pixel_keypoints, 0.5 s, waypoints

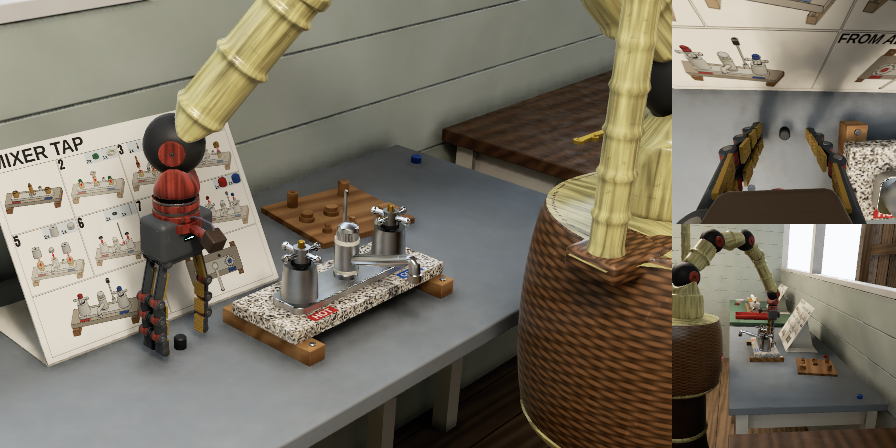R -222 148 1584, -3 91 40, 67 -28 69, 69. Base. Camera 810, 4 -92 -40

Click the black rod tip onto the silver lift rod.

R342544502331668510358650493 B500500500
